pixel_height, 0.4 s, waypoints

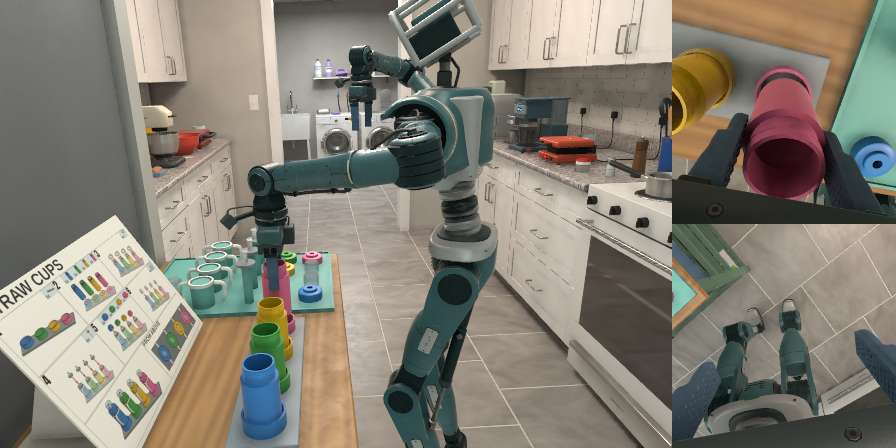R 79 151 1527, 0 100 0, 39 0 92, 110. L -140 394 889, 0 100 0, -3 0 100, 57. Base. Camera 522, -1 30 95, 100 3 0

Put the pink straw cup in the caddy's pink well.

L275286107500500500484
